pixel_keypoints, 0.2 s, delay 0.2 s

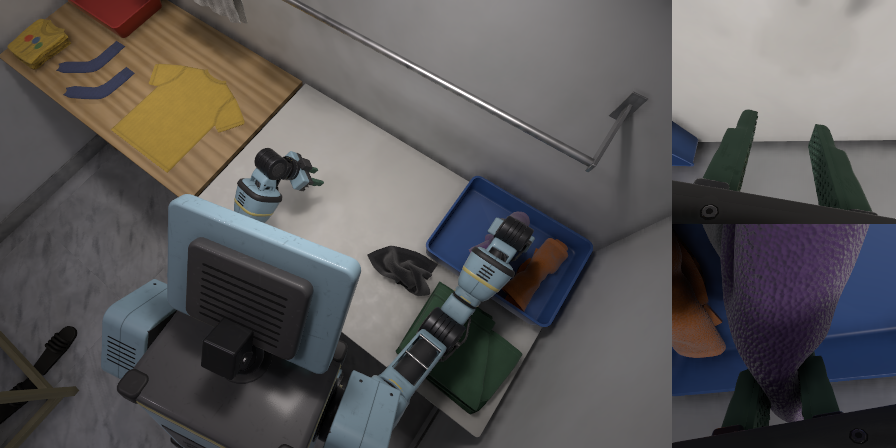R 519 35 1150, 36 5 93, -79 -51 33, 19. L -63 -153 1233, 57 7 82, -39 -85 34, 40. Base. Camera 1267, -5 -35 -94

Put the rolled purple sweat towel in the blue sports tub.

R680524504683531502674523501 L455418500 B500500500
